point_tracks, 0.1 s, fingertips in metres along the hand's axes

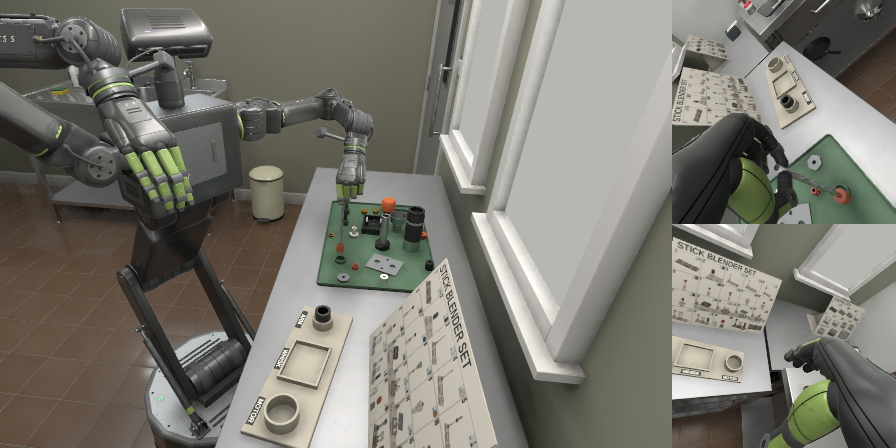R -272 -57 624, -4 86 51, 78 35 -53, 96, tips 15 -12 123, 21 106 124, 4 106 125, -13 107 122, -28 104 102. L 22 -58 1106, -2 86 51, 19 -50 85, 0, tips 17 -36 106, 19 -54 108, 6 -45 63, -10 -41 57, -22 -41 52. Base. Camera 721, 3 -86 -51
0: (147.1, 110.9, 0.563)
1: (143.8, 176.6, 0.655)
2: (183.9, 198.5, 0.594)
3 thumb: (0.015, -0.012, 0.123)
4 index: (0.021, 0.106, 0.124)
5 middle: (0.004, 0.106, 0.125)
6 ring: (-0.013, 0.107, 0.122)
7 little: (-0.028, 0.104, 0.102)
10: (344.5, 162.0, 1.045)
11: (343.5, 200.7, 1.115)
12: (342.3, 203.9, 1.098)
13 thumb: (0.017, -0.036, 0.106)
14 index: (0.019, -0.054, 0.108)
15 middle: (0.006, -0.045, 0.063)
16 ring: (-0.010, -0.041, 0.057)
17 little: (-0.022, -0.041, 0.052)
base: (0.000, 0.000, 0.000)

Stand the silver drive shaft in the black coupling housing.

0: (146.9, 110.6, 0.563)
1: (143.7, 176.4, 0.655)
2: (183.7, 198.2, 0.594)
10: (344.6, 163.8, 1.005)
11: (343.5, 203.7, 1.075)
12: (342.2, 207.1, 1.058)
13 thumb: (0.018, -0.041, 0.103)
14 index: (0.020, -0.048, 0.105)
16 ring: (-0.010, -0.043, 0.056)
17 little: (-0.021, -0.042, 0.051)
